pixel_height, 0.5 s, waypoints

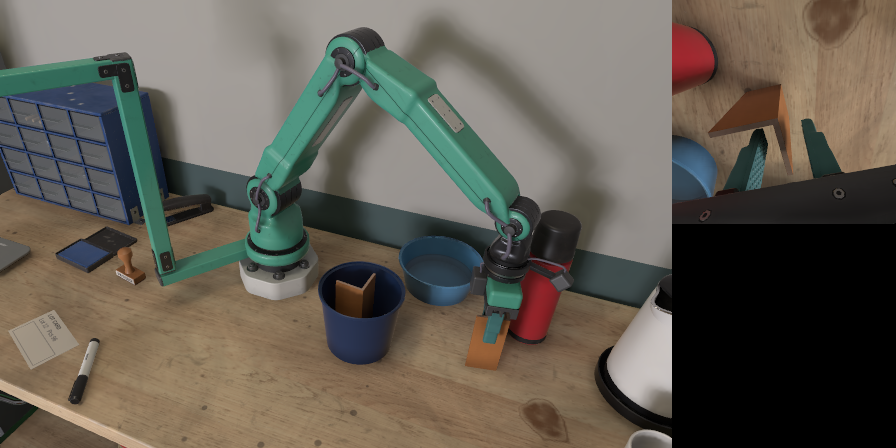R 270 608 604, 0 100 0, -19 0 -98, 37. Camera 712, 1 55 83, 100 -1 0

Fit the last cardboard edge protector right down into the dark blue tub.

R488325104500500500470
